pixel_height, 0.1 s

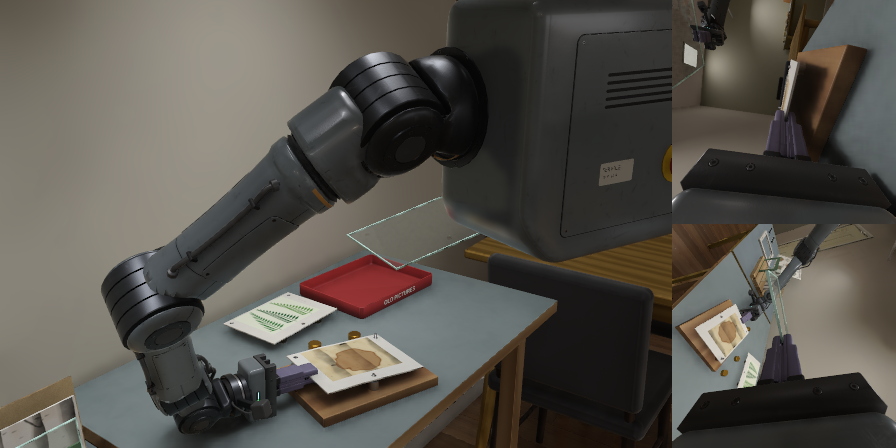R 252 357 1165, -89 21 -42, -19 -98 -9, 2. L -58 632 1073, 85 4 52, -3 100 -2, 3. Base. Camera 682, 0 32 95, 100 1 0

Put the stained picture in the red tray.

R483202325500500501498 L307367060502500497497 B500500500
